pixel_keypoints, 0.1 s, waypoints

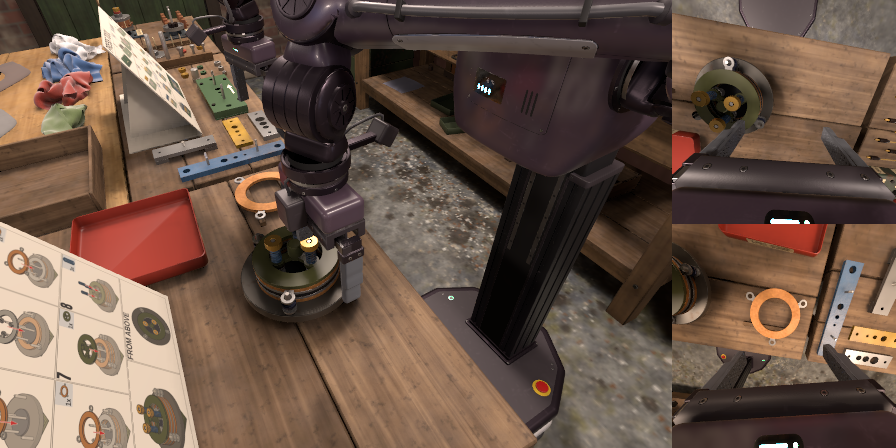R -151 -236 781, 5 75 66, -65 -48 59, 110. L -13 43 495, 5 75 66, 49 56 -67, 110. Base. Camera 537, -5 -75 -66

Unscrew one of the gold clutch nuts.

R410222501441334500407305501 L482432500517603500467506500 B516500489
